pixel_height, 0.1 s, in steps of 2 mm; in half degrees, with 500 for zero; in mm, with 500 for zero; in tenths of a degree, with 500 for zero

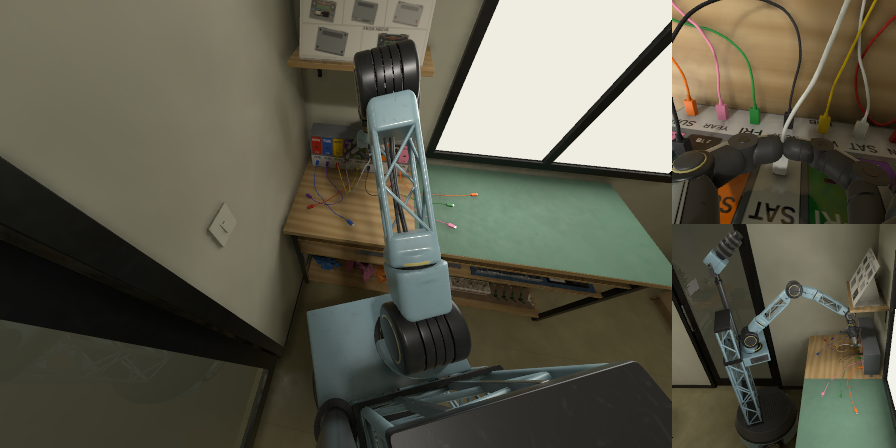R 168 718 907, 14 98 14, -98 12 14, 0, tips 0 -13 158, 30 126 155, 0 8 160, -30 126 156. Base. Camera 1626, 0 82 58, 100 0 0

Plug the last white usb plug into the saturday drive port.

R369156455501500500500t500507496i500500500m500488493r500500500 B500500500
